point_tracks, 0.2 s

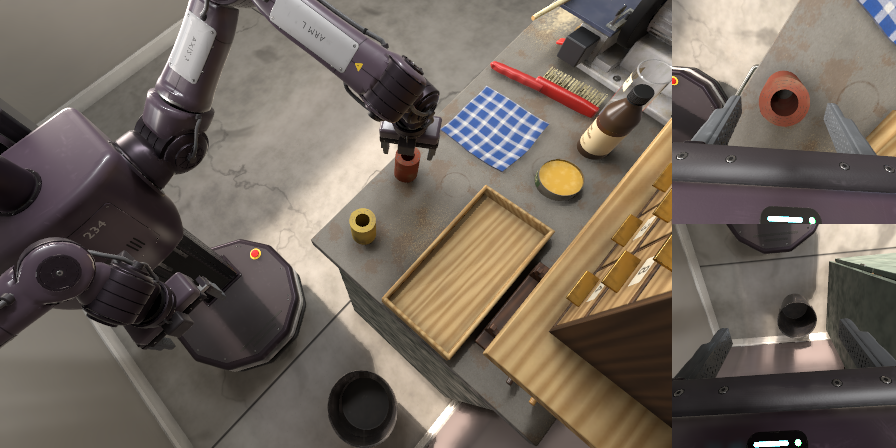R -259 172 660, 11 39 91, 70 -69 21, 110. L 158 -160 794, 15 23 96, 96 19 -20, 85. Camera 778, -11 -39 -91
0: (156.1, 305.3, 0.551)
1: (164.7, 344.5, 0.647)
2: (220.2, 291.5, 0.674)
10: (409.5, 122.8, 0.679)
11: (431.4, 153.5, 0.784)
12: (383.4, 146.4, 0.805)

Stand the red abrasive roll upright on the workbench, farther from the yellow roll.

0: (156.4, 305.2, 0.551)
1: (165.0, 344.3, 0.647)
2: (220.4, 291.4, 0.674)
10: (407.4, 134.6, 0.719)
11: (419.7, 161.0, 0.828)
12: (391.4, 156.7, 0.841)
